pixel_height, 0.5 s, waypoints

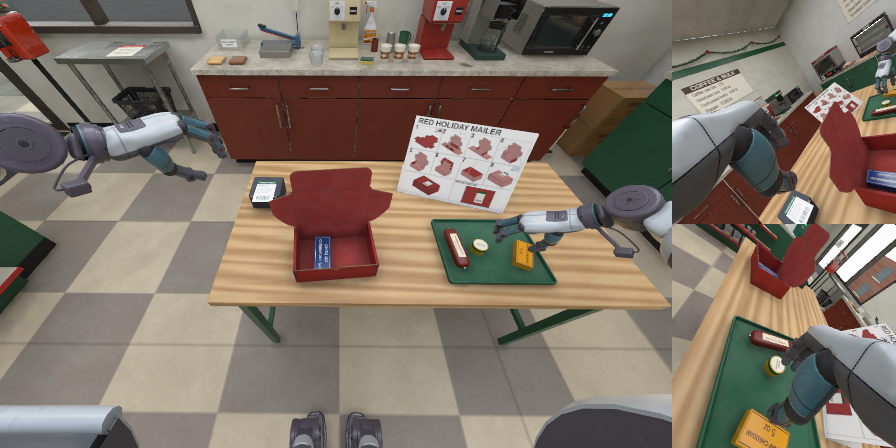R 562 608 403, 6 99 13, -91 0 42, 74, tips 22 11 153, 30 105 154, 5 105 154. L -291 333 438, 35 86 36, -62 51 -60, 46, tips 22 -25 153, 30 -91 154, 6 -92 154. Base. Head 0 52. Camera 714, 0 79 62, 100 0 0

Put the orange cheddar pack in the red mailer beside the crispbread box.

R539243097499507499501t500500500i500500500m500500500 L207161381500500500501t500500500i500500500m500500500 B500500500
